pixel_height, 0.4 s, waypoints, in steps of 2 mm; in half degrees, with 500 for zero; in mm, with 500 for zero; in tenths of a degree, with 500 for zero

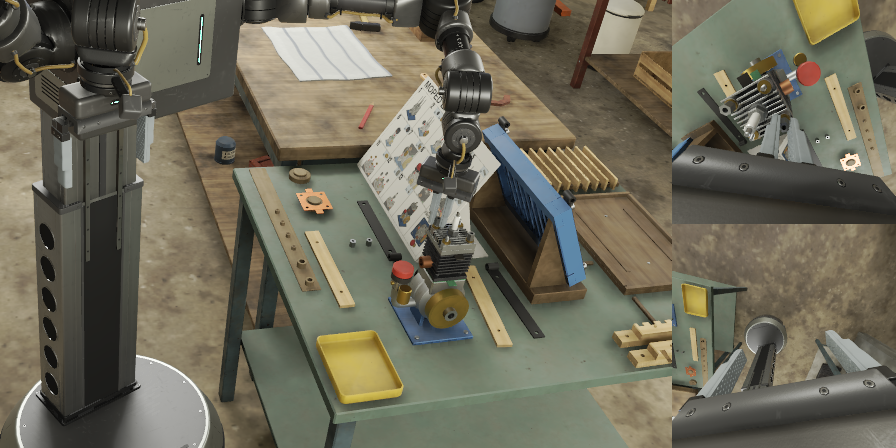R -208 696 1076, 0 100 0, -71 0 -70, 110. L 364 1037 1557, 0 100 0, -92 0 39, 12. Base. Camera 2086, 9 57 82, 99 -15 0

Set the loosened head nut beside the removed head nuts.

R103163695 L438217526500387500488 B500500500
